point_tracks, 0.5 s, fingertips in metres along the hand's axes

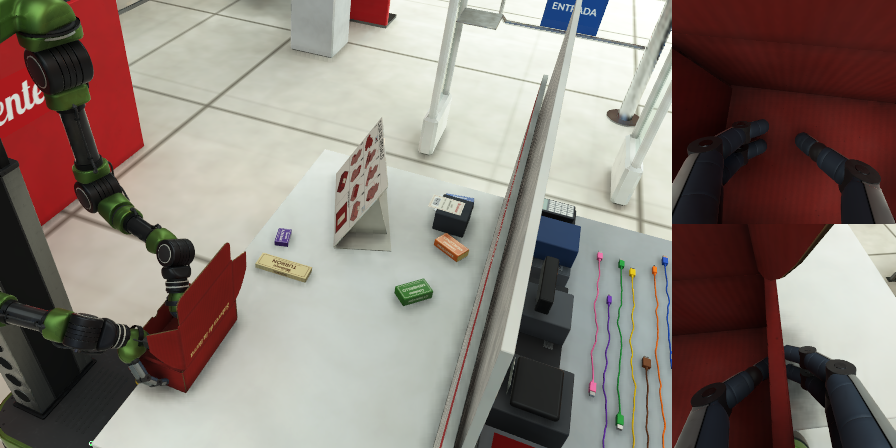R -435 389 1411, 54 79 27, -40 53 -75, 5, tips 0 -16 143, 12 6 146, -12 6 145. L -367 289 1545, 34 75 57, -33 66 -68, 29, tips 0 21 144, 12 -24 146, -12 -25 145. Base. Camera 1261, 6 -76 -65
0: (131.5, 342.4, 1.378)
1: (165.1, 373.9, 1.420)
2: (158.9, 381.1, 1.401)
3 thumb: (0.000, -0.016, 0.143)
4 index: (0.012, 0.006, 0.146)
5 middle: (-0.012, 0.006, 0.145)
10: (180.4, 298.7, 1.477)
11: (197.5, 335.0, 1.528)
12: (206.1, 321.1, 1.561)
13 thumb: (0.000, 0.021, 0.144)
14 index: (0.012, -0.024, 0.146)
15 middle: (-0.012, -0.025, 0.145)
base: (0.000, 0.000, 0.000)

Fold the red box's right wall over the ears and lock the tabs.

0: (147.7, 350.2, 1.368)
1: (181.5, 381.5, 1.409)
2: (176.7, 387.6, 1.394)
3 thumb: (0.000, 0.000, 0.136)
4 index: (0.012, -0.011, 0.138)
5 middle: (-0.012, -0.012, 0.137)
10: (199.4, 306.5, 1.464)
11: (213.7, 346.0, 1.510)
12: (225.6, 326.3, 1.556)
13 thumb: (0.000, 0.035, 0.146)
14 index: (0.012, -0.030, 0.146)
15 middle: (-0.012, -0.031, 0.147)
